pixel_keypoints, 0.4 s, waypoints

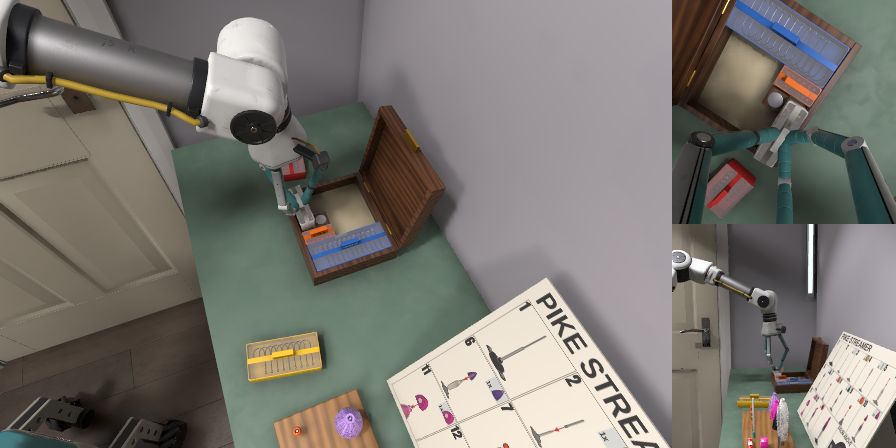R -69 -38 705, 9 50 86, -91 39 -13, 3, tips 0 -12 199, 3 4 199, -6 4 198. Base. Camera 645, 1 -53 -85

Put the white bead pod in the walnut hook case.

R452408523466471518457475518t500514495i489485493m511493495 B500500500
